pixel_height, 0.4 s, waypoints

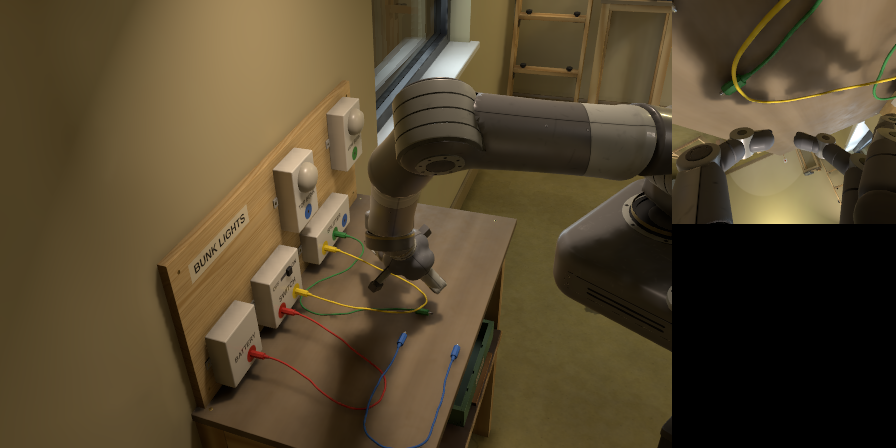R 111 903 1138, 24 79 56, -63 -31 71, 23, tips 0 -24 158, 30 122 159, 0 22 160, -30 125 157. Camera 976, -4 56 83, 100 7 0

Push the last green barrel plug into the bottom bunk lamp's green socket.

R414278067491559494501t500500500i500504496m500500500r500500500
